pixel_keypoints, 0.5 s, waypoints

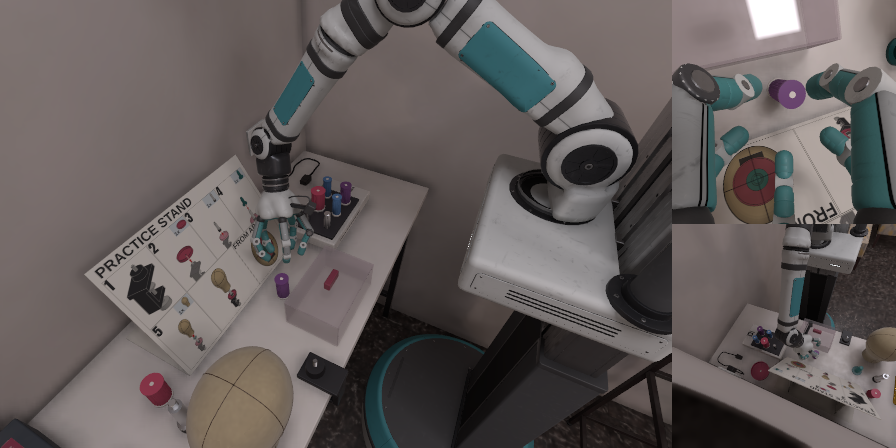R -126 63 846, 6 95 32, -100 5 3, 66, tips 0 -41 147, 39 -12 147, 24 34 146, -24 33 147, -39 -13 147. Base. Camera 772, 3 -71 -70

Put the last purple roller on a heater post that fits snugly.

R435483503463551509423561488t500500500i500500500m501501500r500500500l500500500 B501500500
